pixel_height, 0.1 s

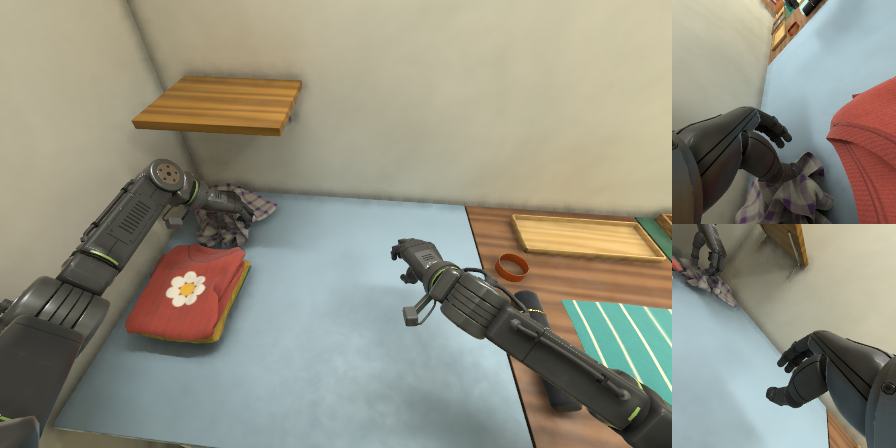R 130 495 360, -12 91 40, -27 -42 86, 30, tips 13 18 105, 18 61 106, 3 61 106, -10 61 102, -23 63 91. L -242 533 509, 3 99 14, -96 7 -28, 30, tips 12 -18 105, 20 -60 105, 5 -60 105, -8 -34 56, -18 -32 50. Base. Camera 606, 0 72 70, 100 0 0

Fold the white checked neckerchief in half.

R400265112500500500501t500500500i500501500m500500500r500500500l500499500 L234226068500504502501t500499500i499500500m500500500r500500499l500500500 B500500500
